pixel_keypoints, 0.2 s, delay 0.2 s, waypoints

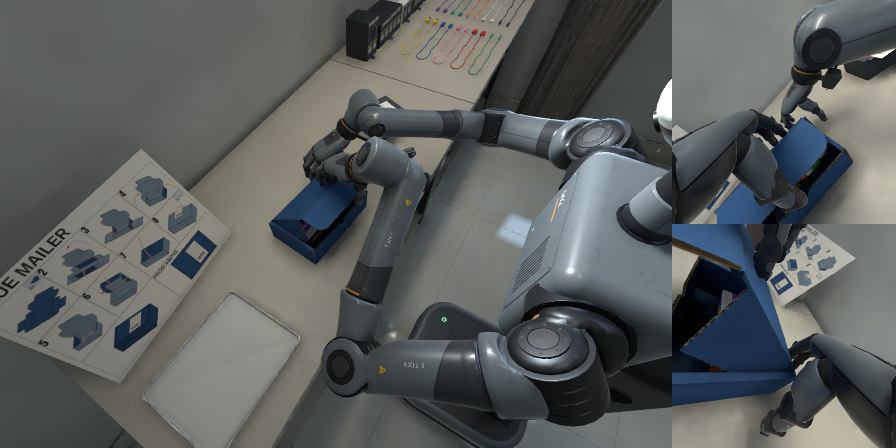R -23 -147 953, -1 57 82, -96 23 -17, 83, tips 17 -3 124, 28 96 125, 6 97 125, -17 96 121. L 23 -88 779, 0 51 86, 63 67 -39, 82, tips 17 1 123, 28 -99 124, 6 -95 125, -17 -94 121. Base. Camera 1565, -4 -55 -84

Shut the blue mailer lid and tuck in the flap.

R492377501507420500476429501t500500500i500500500m500500500r500500500 L505389519516459516494427511t500492501i500503501m500502500r500502500 B500500500
